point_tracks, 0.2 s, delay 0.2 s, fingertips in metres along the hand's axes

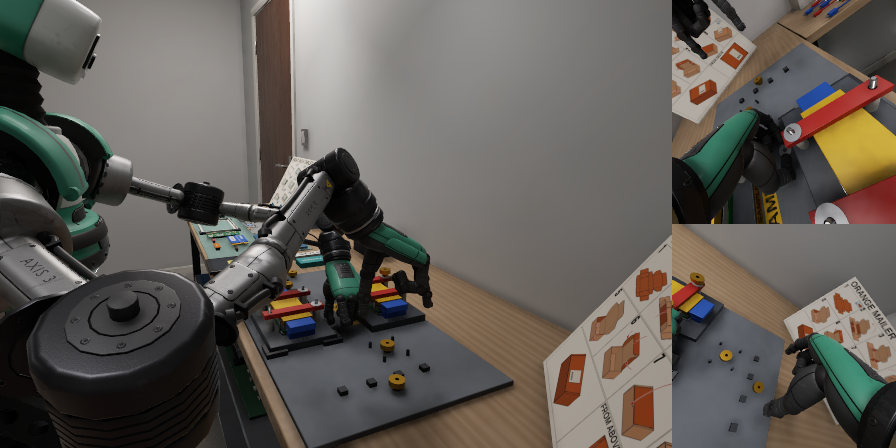R 89 119 602, 1 97 23, 97 -6 24, 59, tips 15 -3 125, 15 99 125, 6 44 74, -10 41 66, -21 39 59. L -1 212 813, -10 98 18, -41 -21 89, 8, tips 18 -30 107, 18 -62 108, 7 -44 67, -10 -41 59, -21 -41 54. Base. Camera 400, 1 -97 -23
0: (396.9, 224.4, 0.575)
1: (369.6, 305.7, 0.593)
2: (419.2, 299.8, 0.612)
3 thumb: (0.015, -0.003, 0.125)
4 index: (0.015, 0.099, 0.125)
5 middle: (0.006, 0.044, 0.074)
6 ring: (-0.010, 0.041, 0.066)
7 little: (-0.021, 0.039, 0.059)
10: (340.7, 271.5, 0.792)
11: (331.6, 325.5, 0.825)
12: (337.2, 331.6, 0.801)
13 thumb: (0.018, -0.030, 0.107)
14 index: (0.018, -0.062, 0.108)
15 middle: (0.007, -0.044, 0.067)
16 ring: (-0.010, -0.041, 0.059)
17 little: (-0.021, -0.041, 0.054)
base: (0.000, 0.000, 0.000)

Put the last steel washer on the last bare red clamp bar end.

0: (396.9, 224.3, 0.575)
1: (378.6, 304.5, 0.596)
2: (410.6, 300.7, 0.608)
3 thumb: (0.015, 0.017, 0.125)
4 index: (0.015, 0.079, 0.126)
6 ring: (-0.010, 0.041, 0.065)
10: (340.7, 255.0, 0.783)
11: (332.2, 311.0, 0.814)
12: (336.3, 315.1, 0.796)
13 thumb: (0.018, -0.032, 0.105)
14 index: (0.019, -0.058, 0.107)
16 ring: (-0.010, -0.040, 0.060)
